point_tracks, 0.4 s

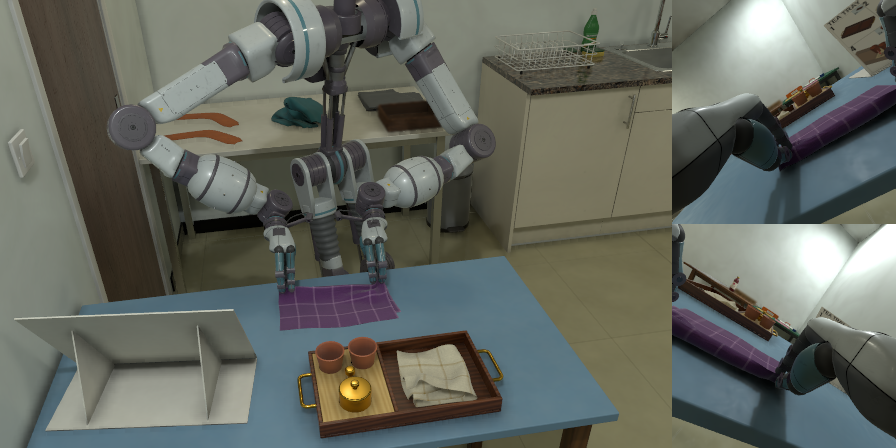R -128 163 1540, 10 99 -7, 6 -7 -100, 0, tips 21 45 155, 29 63 155, 5 64 155. L 106 143 1559, 9 99 -8, -6 8 99, 0, tips 23 -52 152, 29 -65 154, 6 -63 154. Base. Camera 944, -4 -87 -50
0: (283.0, 239.4, 1.548)
1: (287.3, 284.0, 1.550)
2: (287.1, 284.2, 1.530)
3: (0.021, 0.045, 0.155)
4: (0.029, 0.063, 0.155)
5: (0.005, 0.064, 0.155)
10: (370.0, 231.7, 1.568)
11: (373.9, 275.8, 1.569)
12: (374.8, 275.9, 1.549)
13: (0.023, -0.052, 0.152)
14: (0.029, -0.065, 0.154)
15: (0.006, -0.063, 0.154)
base: (0.000, 0.000, 0.000)

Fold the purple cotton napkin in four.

0: (283.2, 240.2, 1.554)
1: (287.1, 284.7, 1.554)
2: (287.0, 284.8, 1.534)
3: (0.023, 0.068, 0.147)
4: (0.029, 0.049, 0.150)
5: (0.007, 0.057, 0.152)
10: (369.8, 232.9, 1.573)
11: (373.7, 276.9, 1.573)
12: (374.6, 276.9, 1.553)
13: (0.023, -0.064, 0.148)
14: (0.029, -0.058, 0.151)
15: (0.007, -0.059, 0.152)
